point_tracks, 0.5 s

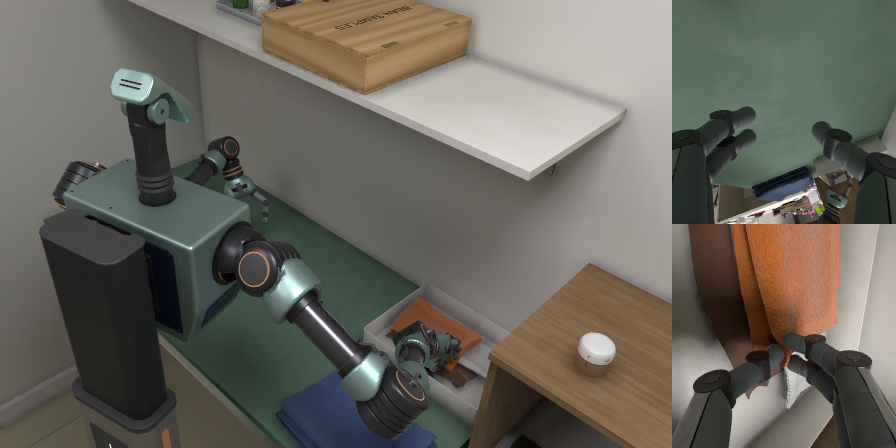R 280 327 1603, 47 30 83, 53 -85 1, 0, tips 0 -9 145, 12 8 146, -12 9 146. L -245 -2 1921, 34 91 22, 92 -38 12, 51, tips 0 34 145, 12 -33 147, -12 -34 147. Base. Camera 1243, 4 -81 -58
0: (431.0, 347.8, 1.503)
1: (445.7, 358.2, 1.602)
2: (450.0, 351.3, 1.603)
3: (0.000, -0.009, 0.145)
4: (0.012, 0.008, 0.146)
5: (-0.012, 0.009, 0.146)
10: (237.5, 185.1, 1.894)
11: (263.8, 217.9, 1.926)
12: (241.6, 226.8, 1.917)
13: (0.000, 0.034, 0.145)
14: (0.012, -0.033, 0.147)
15: (-0.012, -0.034, 0.147)
base: (0.000, 0.000, 0.000)

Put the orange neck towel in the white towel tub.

0: (431.0, 347.7, 1.503)
1: (442.0, 364.0, 1.602)
2: (453.6, 345.4, 1.603)
3: (0.000, -0.026, 0.146)
4: (0.012, 0.025, 0.147)
5: (-0.012, 0.025, 0.147)
10: (237.5, 185.1, 1.894)
11: (263.9, 217.8, 1.926)
12: (241.6, 226.8, 1.917)
